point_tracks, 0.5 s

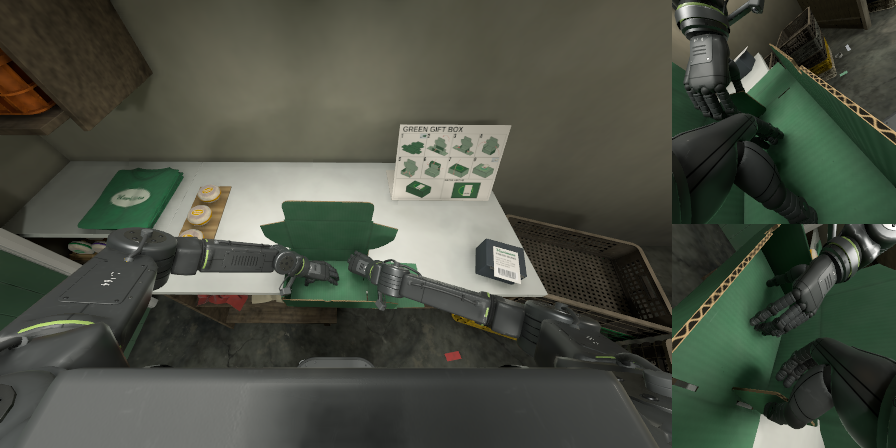R 82 143 739, 21 13 97, -92 -30 24, 27, tips 13 16 104, 17 56 105, 3 56 105, -11 56 102, -23 58 92. L -49 198 752, 3 56 83, -100 7 -1, 81, tips 13 10 103, 18 -89 104, 4 -89 106, -10 -90 102, -24 -88 86. Base. Head 0 55. Camera 1563, 0 -57 -82
0: (355.7, 268.8, 0.622)
1: (366.8, 268.9, 0.733)
2: (353.2, 264.0, 0.744)
3: (0.013, 0.016, 0.104)
4: (0.017, 0.056, 0.105)
5: (0.003, 0.056, 0.105)
6: (-0.011, 0.056, 0.102)
7: (-0.023, 0.058, 0.092)
10: (317.1, 267.9, 0.653)
11: (305.5, 283.2, 0.751)
12: (335.4, 281.0, 0.753)
13: (0.013, 0.010, 0.103)
14: (0.018, -0.089, 0.104)
15: (0.004, -0.089, 0.106)
16: (-0.010, -0.090, 0.102)
17: (-0.024, -0.088, 0.086)
base: (0.000, 0.000, 0.000)
head: (0.000, 0.960)

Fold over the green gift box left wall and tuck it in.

0: (365.5, 268.1, 0.569)
1: (372.6, 270.8, 0.682)
2: (359.0, 266.5, 0.690)
3: (0.013, 0.020, 0.105)
5: (0.003, 0.056, 0.106)
7: (-0.024, 0.059, 0.091)
10: (318.5, 268.9, 0.662)
11: (305.4, 284.1, 0.758)
12: (335.0, 282.4, 0.762)
13: (0.014, 0.006, 0.104)
15: (0.002, -0.092, 0.106)
17: (-0.023, -0.087, 0.086)
